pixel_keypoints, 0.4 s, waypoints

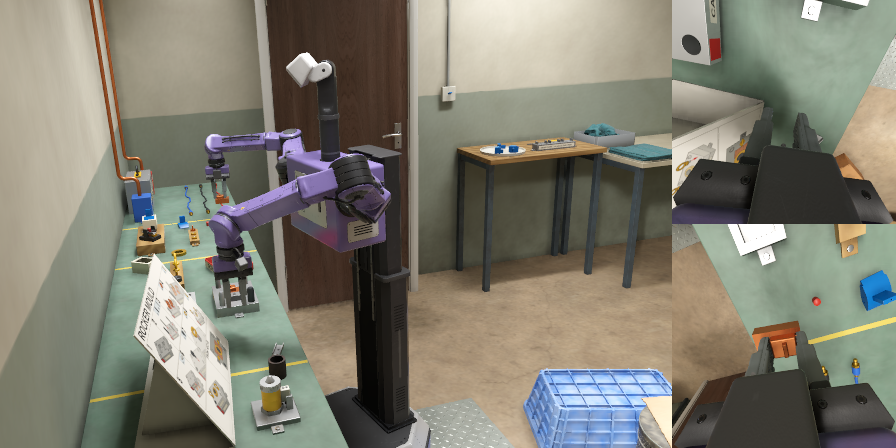R -483 -121 2493, 4 95 30, -99 9 -13, 30. L -258 198 1542, 4 95 30, 96 -12 24, 28. Base. Camera 755, -4 -95 -31

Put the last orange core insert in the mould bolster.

R381413499386455499381455500 L395549499409612499391616499 B499500542
